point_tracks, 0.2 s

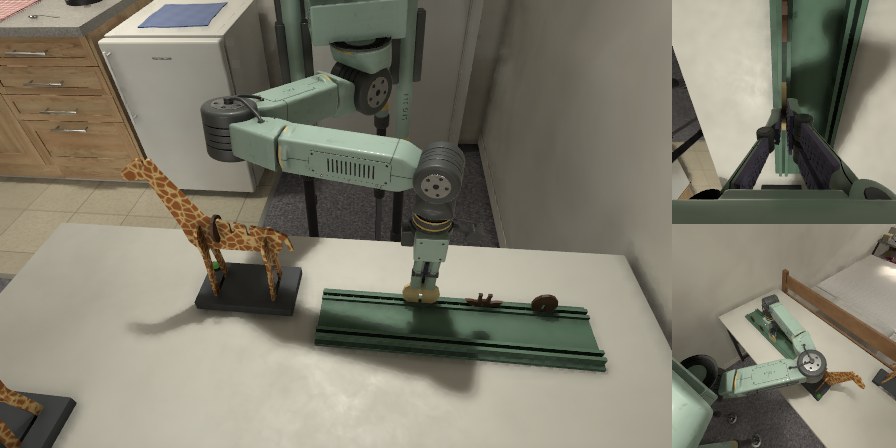R 162 102 778, 5 72 69, -12 69 -71, 5. Base. Camera 704, -5 -72 -69
0: (429.0, 232.1, 0.695)
1: (421.8, 272.3, 0.787)
2: (422.1, 282.9, 0.769)
base: (0.000, 0.000, 0.000)

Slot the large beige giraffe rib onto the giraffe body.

0: (429.4, 223.3, 0.682)
1: (422.3, 266.3, 0.772)
2: (422.3, 274.7, 0.757)
